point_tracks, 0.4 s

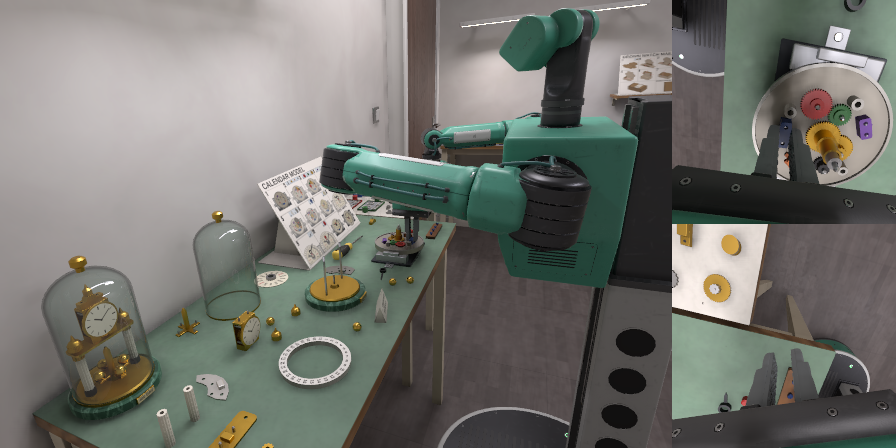R 364 -116 1505, 7 94 34, 100 -6 -3, 16. L 238 39 1235, 8 94 34, -90 -8 43, 11. Base. Camera 1383, -7 -94 -34
0: (430.6, 161.5, 1.465)
1: (425.4, 193.0, 1.506)
2: (435.0, 192.4, 1.505)
10: (410.7, 198.7, 1.195)
11: (406.2, 235.0, 1.242)
12: (416.0, 235.9, 1.229)
base: (0.000, 0.000, 0.000)

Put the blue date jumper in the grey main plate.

0: (430.6, 161.5, 1.464)
1: (425.4, 193.0, 1.506)
2: (435.0, 192.3, 1.505)
10: (410.6, 199.8, 1.196)
11: (407.9, 236.2, 1.241)
12: (414.2, 236.8, 1.232)
